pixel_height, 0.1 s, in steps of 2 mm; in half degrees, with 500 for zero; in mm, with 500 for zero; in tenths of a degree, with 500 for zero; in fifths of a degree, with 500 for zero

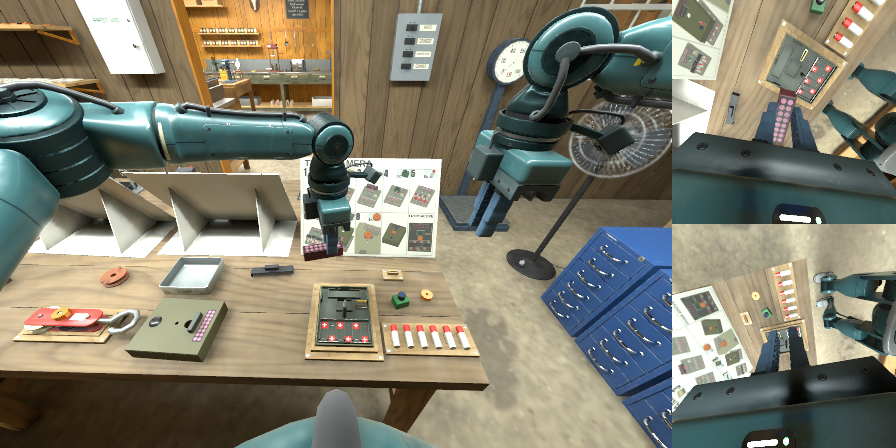R 219 215 283, -1 100 0, -2 0 -100, 14. L -12 320 357, 0 100 2, 23 2 -97, 21. Base. Head 0 37. Camera 1398, 0 61 80, 100 0 0

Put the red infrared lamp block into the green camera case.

R501216600500500499500 L347250521501526500489 B500500500 E501500
